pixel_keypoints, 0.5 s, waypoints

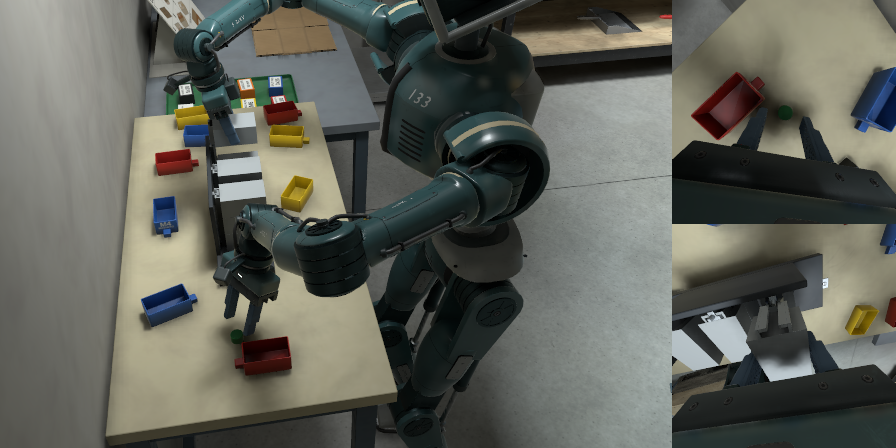R -221 -201 1419, 25 69 68, -17 -66 73, 55. L -177 177 1218, -24 86 44, -70 -47 53, 46. Base. Camera 1875, 0 -74 -67

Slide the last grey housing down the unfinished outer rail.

R377300507399381510397356504 L415560500 B500500500
